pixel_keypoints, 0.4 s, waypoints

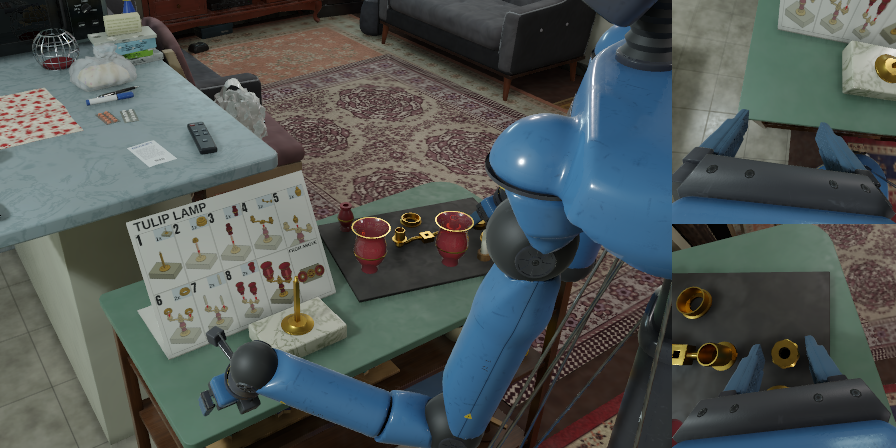R 386 -12 1932, -34 38 86, 84 -29 46, 58. L -188 311 1296, -28 41 87, 86 -28 42, 94. Base. Camera 1783, 0 -84 -54

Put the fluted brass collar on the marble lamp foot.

R665465500636495505647489496 L407732501424737501366773501 B500500500
